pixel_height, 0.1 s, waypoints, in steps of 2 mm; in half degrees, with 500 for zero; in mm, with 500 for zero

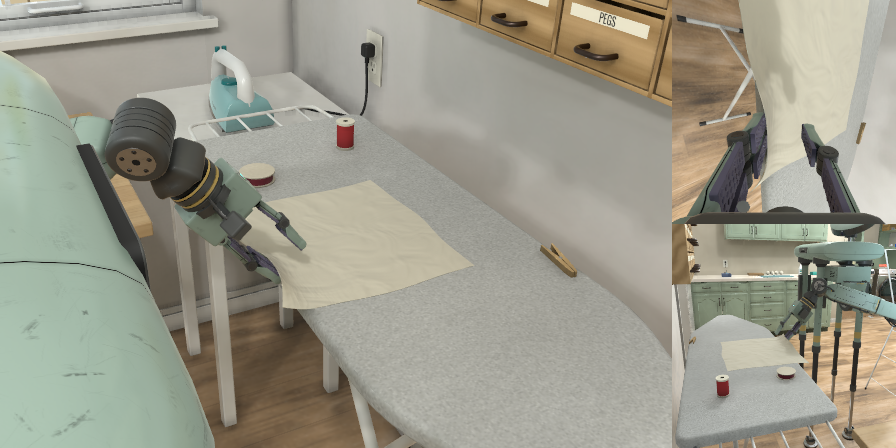R -69 507 817, 57 77 29, 68 -64 34, 40. Camera 1429, 0 49 87, 100 -1 0

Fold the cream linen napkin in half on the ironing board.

R274256458500500500460
